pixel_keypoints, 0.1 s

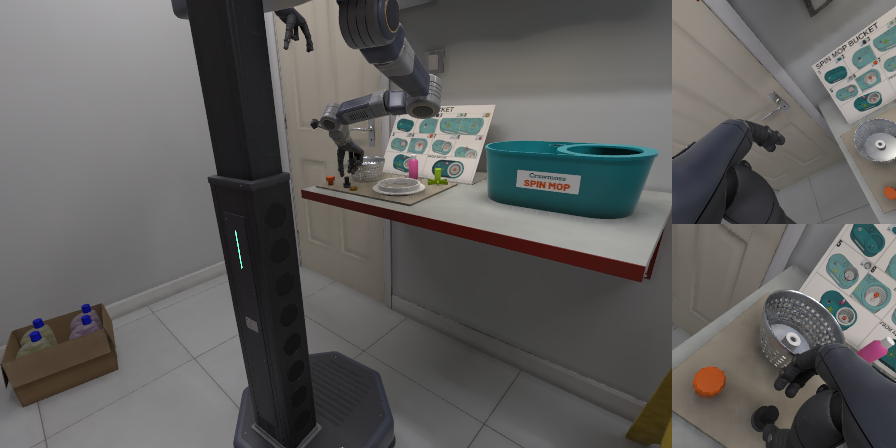R 40 -194 1303, -4 90 43, 63 -31 71, 36, tips 15 21 124, 24 72 125, 6 73 125, -10 40 66, -21 39 60. L -132 -620 1237, 6 94 34, -63 31 -71, 96, tips 15 12 123, 23 -106 124, 6 -106 125, -10 -40 66, -22 -39 59. Base. Camera 1203, -6 -94 -35

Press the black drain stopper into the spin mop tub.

R512381506506431509513426503t500504500i500496500m500495500r500500499l500499499 L458177500t500500500i500500500m500500500r500500500l500501500 B500500500
